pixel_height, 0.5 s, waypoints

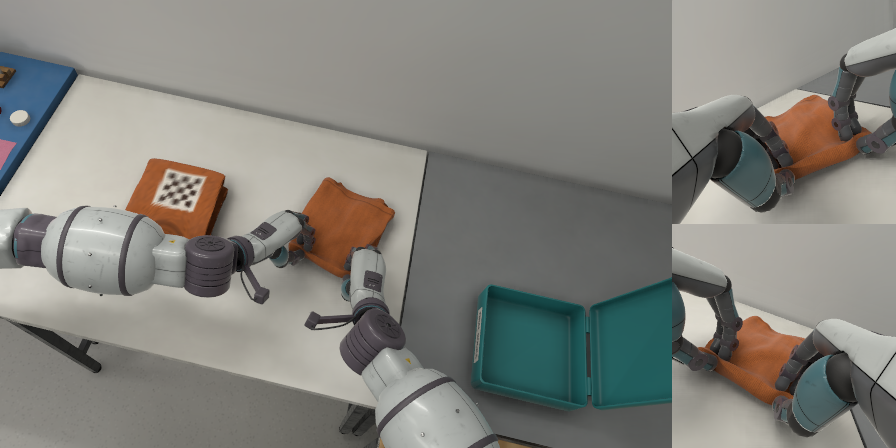R 98 963 403, -15 93 35, 31 -29 91, 9, tips 23 48 150, 30 74 152, 6 80 153. L -6 962 454, 37 92 12, -47 30 -83, 5, tips 23 -50 149, 30 -72 152, 6 -79 152. Base. Camera 986, 6 88 47, 100 -7 0

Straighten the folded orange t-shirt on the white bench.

R350272021509503498491t500513496i500491498m500491499 L301248023508498495495t500490497i499509498m500508499 B500500500
